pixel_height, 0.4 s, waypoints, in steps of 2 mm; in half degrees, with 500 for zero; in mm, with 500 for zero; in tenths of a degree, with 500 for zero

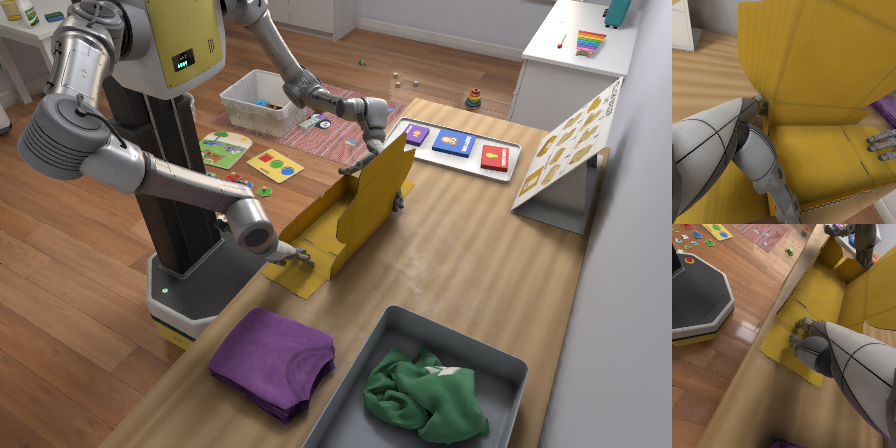R -152 853 711, -17 95 -25, 58 30 76, 40, tips 30 104 101, 29 154 104, 3 167 105, -19 156 105. L 79 820 1011, -53 65 -54, -82 -23 53, 104, tips 6 39 114, 22 -143 111, 7 -148 125, -19 -154 108. Base. Camera 1633, 0 68 73, 100 0 0

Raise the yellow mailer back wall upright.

R270284387496500505499t500500500i500500500m497500502r500500500 L362192404499504499500t500498502i507506507m499511506r500500500 B500499500
